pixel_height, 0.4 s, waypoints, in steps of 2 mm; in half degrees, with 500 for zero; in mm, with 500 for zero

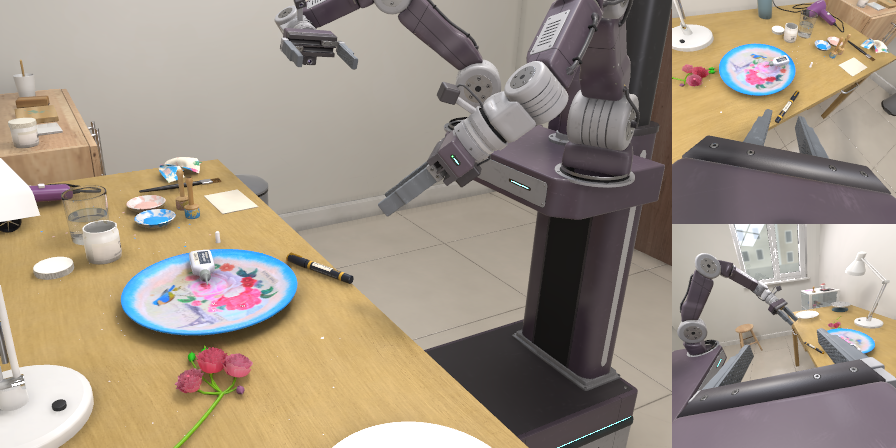R -21 222 1368, 33 18 -93, -93 -11 -35, 110. L 85 364 930, -73 67 17, 27 5 96, 42. Camera 1261, 0 40 92, 100 1 0

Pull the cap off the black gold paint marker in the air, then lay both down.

R325060520500500500500 L333240409495543476500
